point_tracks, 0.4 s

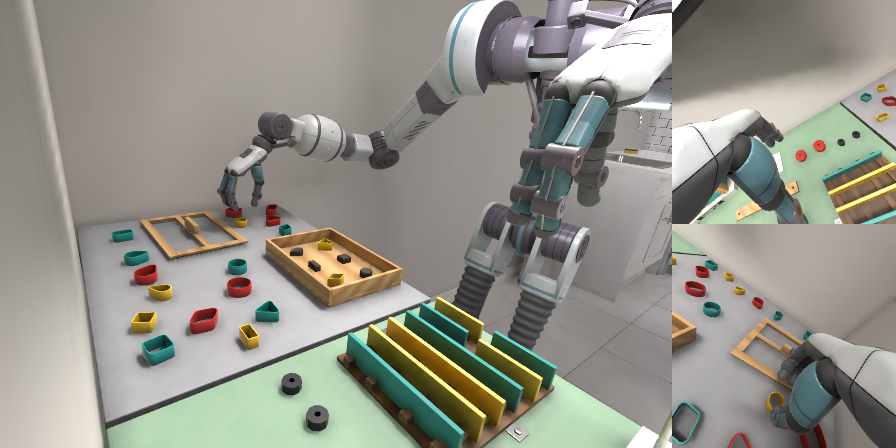R -277 -66 1112, -7 94 34, -78 16 -61, 45, tips 21 25 153, 34 91 154, 9 91 154. L 221 -24 357, -7 94 34, 77 -16 61, 119, tips 22 14 152, 30 -130 154, 6 -130 154. Base. Camera 416, 7 -94 -34
0: (242.5, 161.5, 1.072)
1: (253.1, 199.8, 1.132)
2: (233.0, 202.5, 1.092)
3: (0.021, 0.025, 0.153)
4: (0.034, 0.091, 0.154)
5: (0.009, 0.091, 0.154)
10: (602.9, 64.3, 0.317)
11: (588.7, 190.9, 0.400)
12: (531.0, 208.4, 0.315)
13: (0.022, 0.014, 0.152)
14: (0.030, -0.130, 0.154)
15: (0.006, -0.130, 0.154)
base: (0.000, 0.000, 0.000)

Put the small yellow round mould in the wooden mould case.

0: (239.5, 168.2, 1.083)
1: (250.2, 205.9, 1.143)
2: (229.7, 208.5, 1.105)
4: (0.034, 0.090, 0.154)
10: (602.9, 64.4, 0.317)
11: (588.7, 190.9, 0.400)
12: (530.9, 208.5, 0.315)
